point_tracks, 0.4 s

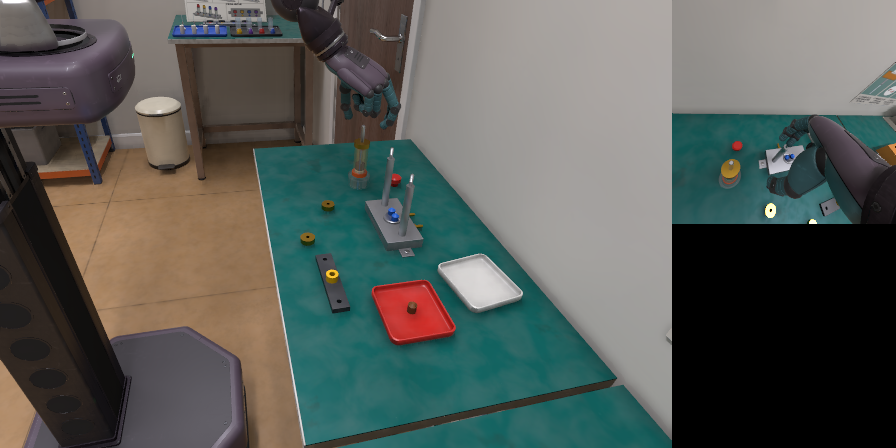R 58 -201 776, 5 65 76, 93 24 -26, 57, tips 15 11 125, 24 84 126, 6 82 125, -10 40 66, -21 39 59. Base. Camera 485, 5 -81 -59
0: (366.8, 52.9, 0.686)
1: (346.6, 111.5, 0.786)
2: (386.0, 118.6, 0.766)
3: (0.015, 0.011, 0.125)
4: (0.024, 0.084, 0.126)
5: (0.006, 0.082, 0.125)
6: (-0.010, 0.040, 0.066)
7: (-0.021, 0.039, 0.059)
base: (0.000, 0.000, 0.000)

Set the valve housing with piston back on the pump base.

0: (343.6, 59.5, 0.711)
1: (336.0, 109.9, 0.823)
2: (370.1, 119.8, 0.790)
3: (0.015, 0.010, 0.124)
4: (0.024, 0.084, 0.125)
5: (0.006, 0.083, 0.125)
